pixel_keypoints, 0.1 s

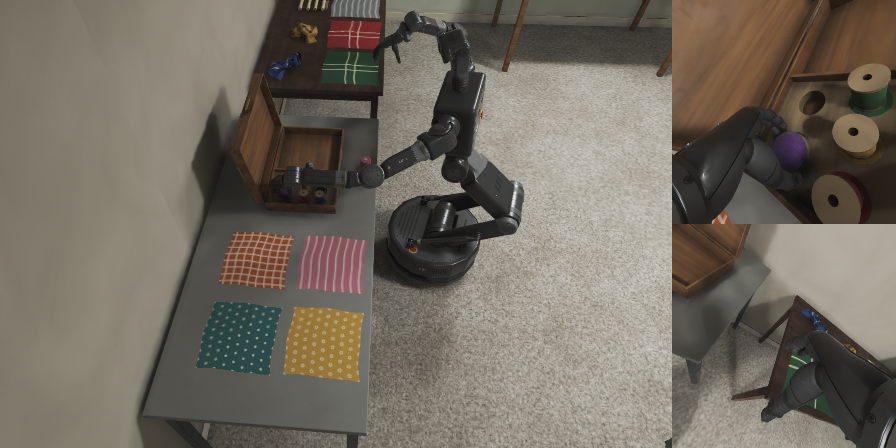R 250 -801 2282, 1 63 78, -99 -13 12, 96, tips 15 -12 123, 21 106 124, 4 106 125, -13 107 122, -28 104 102. L -224 -128 2014, 1 62 78, 71 55 -45, 72, tips 15 -3 124, 24 -91 125, 6 -89 125, -10 -41 63, -22 -39 57. Base. Camera 2336, -2 -62 -78

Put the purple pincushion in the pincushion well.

R552220500562256500538253500 L444425500453462501441447498t501497500i500502500m500501500r500501503l500500502 B500500500
